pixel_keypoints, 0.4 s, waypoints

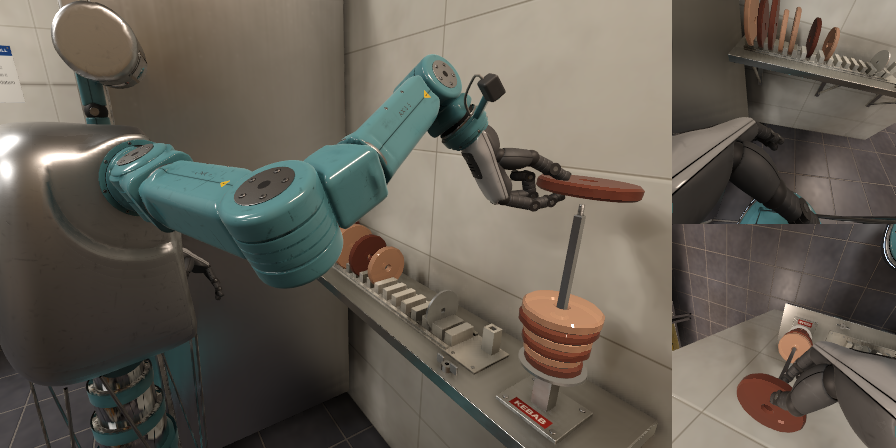R 307 -60 485, 100 6 2, -7 96 28, 0, tips 16 41 124, 15 67 125, 6 45 63. L -362 184 938, 33 82 -46, -60 -20 -78, 96, tips 15 12 123, 21 -106 124, 4 -106 125. Base. Camera 509, -2 -95 -31

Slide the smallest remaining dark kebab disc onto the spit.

R627532566708532568704555569t505529485i506469486m500500500 L358543500
